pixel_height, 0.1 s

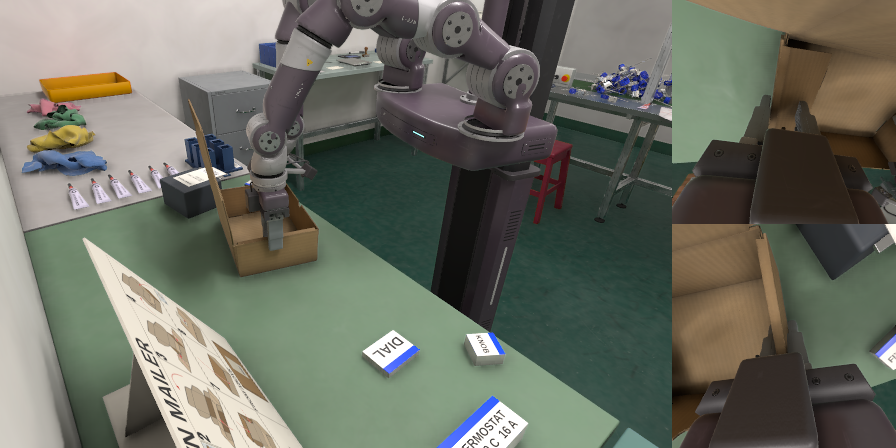R -204 512 961, -43 88 -18, -38 0 93, 13. L -121 473 737, -1 100 3, -38 -3 92, 36. Base. Camera 545, 1 51 86, 100 -2 0

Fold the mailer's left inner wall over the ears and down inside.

R251202034499500500495 L272238069498500499500 B500500500
